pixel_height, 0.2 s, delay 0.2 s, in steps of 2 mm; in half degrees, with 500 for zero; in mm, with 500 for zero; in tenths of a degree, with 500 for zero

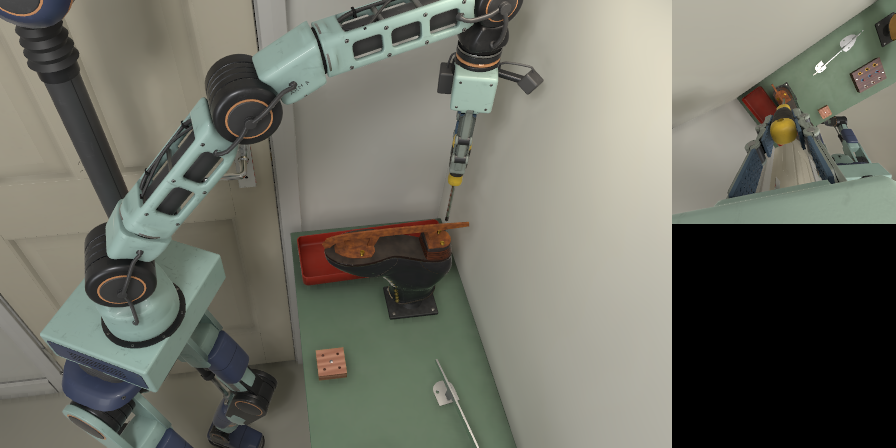R 208 638 699, 2 100 -1, -18 0 -98, 32. Base. Camera 1891, 0 76 65, 100 0 0

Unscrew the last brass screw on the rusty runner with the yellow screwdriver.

R457164616502579499468 B500500500
